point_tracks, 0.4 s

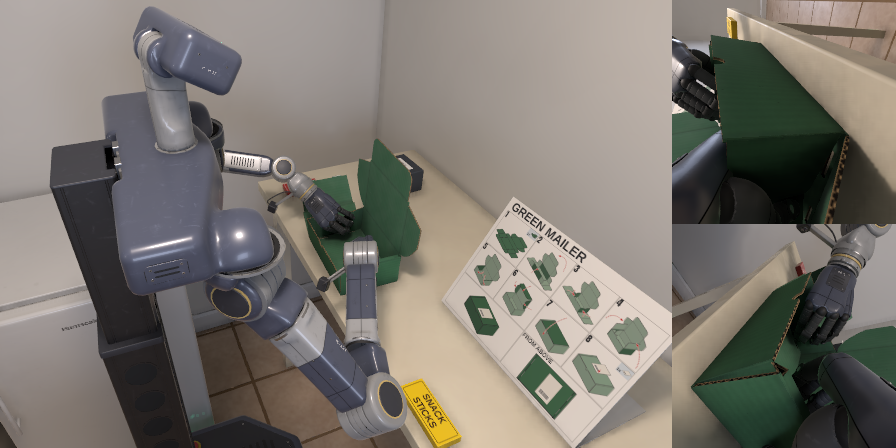R 79 116 1268, 41 53 74, -40 -62 67, 43, tips 15 19 124, 20 78 125, 4 76 125, -13 74 122, -28 76 109. L 22 15 1432, 67 41 62, -32 -60 74, 0, tips 15 -39 124, 21 -52 126, 7 -50 124, -12 -47 121, -28 -49 110. Base. Camera 881, 2 -81 -59
0: (347.6, 245.5, 1.179)
1: (372.5, 278.5, 1.247)
2: (361.3, 261.1, 1.289)
3: (0.015, 0.019, 0.124)
4: (0.020, 0.078, 0.125)
5: (0.004, 0.076, 0.125)
6: (-0.013, 0.074, 0.122)
7: (-0.028, 0.076, 0.109)
10: (313.1, 210.2, 1.358)
11: (341.8, 226.2, 1.439)
12: (344.2, 230.5, 1.425)
13: (0.015, -0.039, 0.124)
14: (0.021, -0.052, 0.126)
15: (0.007, -0.050, 0.124)
16: (-0.012, -0.047, 0.121)
17: (-0.028, -0.049, 0.110)
base: (0.000, 0.000, 0.000)

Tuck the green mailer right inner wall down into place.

0: (348.3, 249.6, 1.187)
1: (371.4, 280.0, 1.259)
2: (364.2, 268.9, 1.288)
3: (0.016, 0.030, 0.122)
4: (0.020, 0.069, 0.125)
5: (0.004, 0.072, 0.124)
6: (-0.013, 0.070, 0.122)
7: (-0.028, 0.072, 0.109)
10: (313.4, 211.3, 1.360)
11: (341.8, 227.7, 1.441)
12: (344.2, 232.2, 1.426)
13: (0.019, -0.077, 0.102)
14: (0.018, -0.026, 0.113)
15: (0.005, -0.041, 0.119)
16: (-0.011, -0.042, 0.119)
